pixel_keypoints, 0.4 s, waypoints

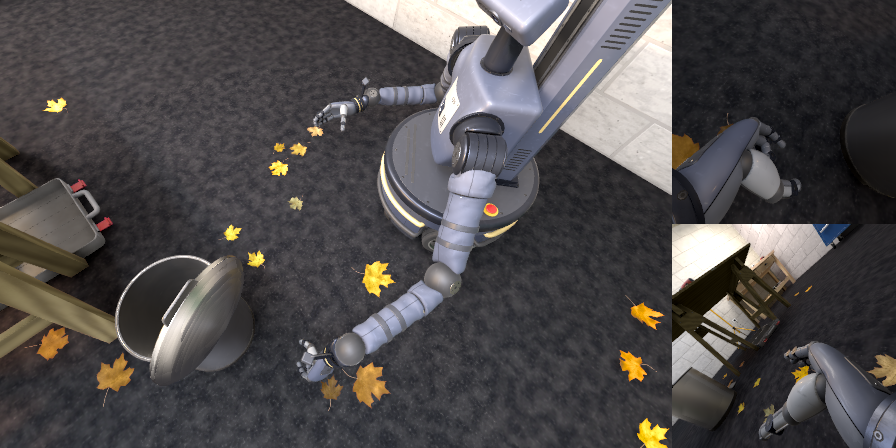R -27 -394 1218, -39 87 -31, -92 -34 20, 96, tips 15 -12 123, 21 106 124, 4 106 125, -13 107 122, -28 104 102. L -101 378 897, -56 -12 82, 13 -99 -6, 34, tips 15 -13 125, 15 -80 125, 6 -44 74, -10 -40 66, -21 -39 59. Camera 1079, 3 -48 -88

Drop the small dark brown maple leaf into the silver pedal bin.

R504316500 L513709528483696513487719502t500500500i500499500m500500500r500500500l500500500
